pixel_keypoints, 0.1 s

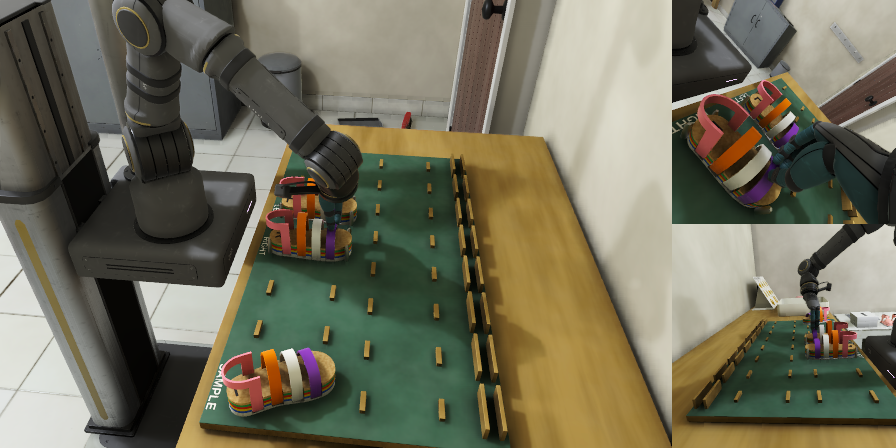R -8 -5 938, -1 79 61, 10 -61 79, 6, tips 12 30 105, 18 49 105, 4 49 105. Base. Camera 650, 1 -79 -61

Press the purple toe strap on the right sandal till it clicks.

R495417508494510510495499505t500500500i500500500m500499500 B500500500
